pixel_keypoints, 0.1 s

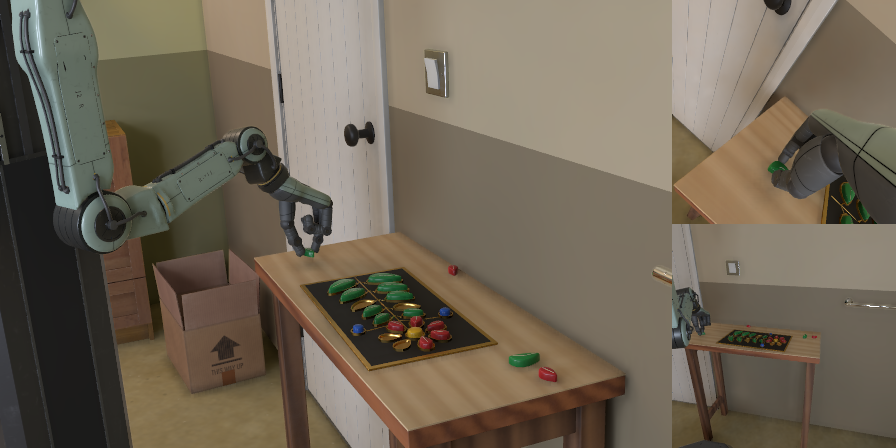R -58 45 1728, 7 95 29, 88 -20 43, 4, tips 20 40 149, 21 73 151, 8 53 83, -13 49 74. Base. Camera 575, -7 -96 -29

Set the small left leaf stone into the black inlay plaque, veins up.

R469434490470520491478518489t501508498i501492497m500500497r500500498 B500500500
